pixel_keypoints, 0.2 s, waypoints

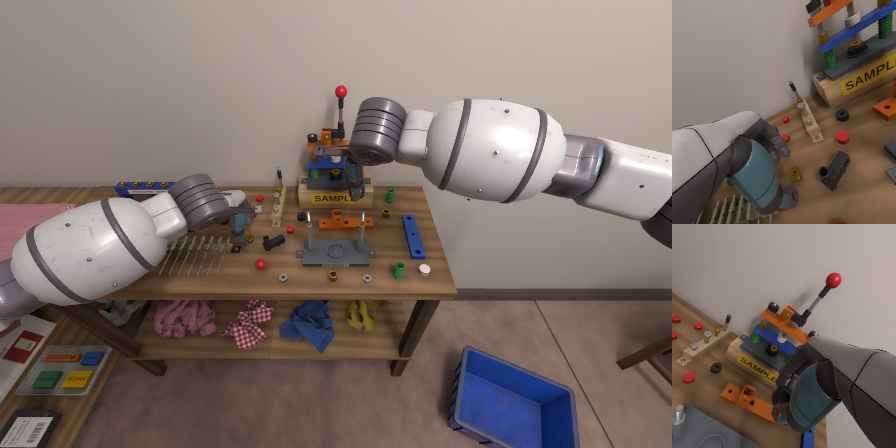R 48 -91 709, 1 66 75, -1 -75 66, 28, tips 21 34 153, 34 79 154, 9 85 154. L -251 17 769, 0 66 75, 17 74 -65, 50, tips 22 -23 153, 34 -93 154, 9 -93 154. Base. Head 0 46. Camera 620, 0 -69 -72

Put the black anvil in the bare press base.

R507417503508481511504468495t501515496i499492498m500493497 L395460500407525496408491503t500501500i500501500m500501500 B500500500
